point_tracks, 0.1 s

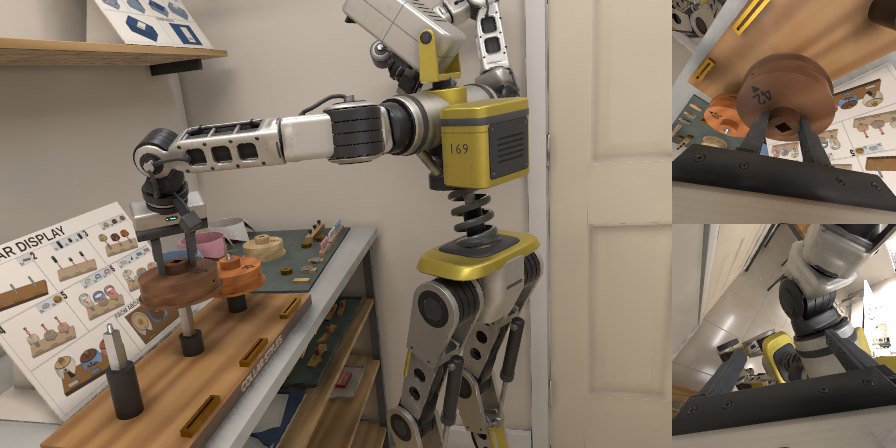R 274 -319 1360, 72 65 -24, 21 -53 -82, 110. L -274 65 903, -6 82 57, -90 21 -38, 41. Base. Camera 467, -11 -96 -26
0: (406.1, 72.3, 1.389)
1: (431.7, 117.0, 1.413)
2: (450.6, 80.4, 1.307)
10: (166.5, 202.4, 0.834)
11: (157.1, 265.3, 0.892)
12: (193.3, 256.9, 0.915)
base: (0.000, 0.000, 0.000)

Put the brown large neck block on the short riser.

0: (406.1, 72.3, 1.389)
1: (431.8, 117.1, 1.413)
2: (450.7, 80.4, 1.307)
10: (168.1, 208.0, 0.838)
11: (161.5, 269.7, 0.897)
12: (191.6, 262.5, 0.917)
